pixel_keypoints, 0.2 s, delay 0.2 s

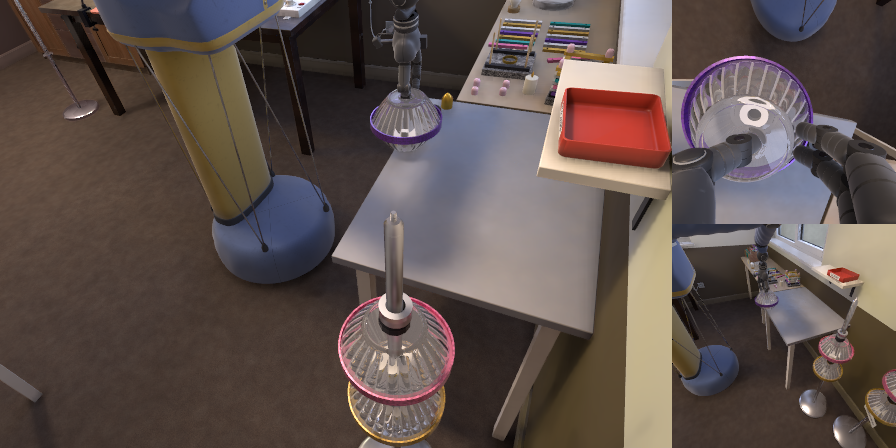R 200 -372 1191, 17 60 78, 26 -79 55, 35, tips 0 -35 176, 15 23 178, -15 23 178. Base. Camera 1500, -10 -69 -71

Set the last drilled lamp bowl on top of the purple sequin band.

R570231496569306488574277504t500484500i500517500m500518500 B500500500
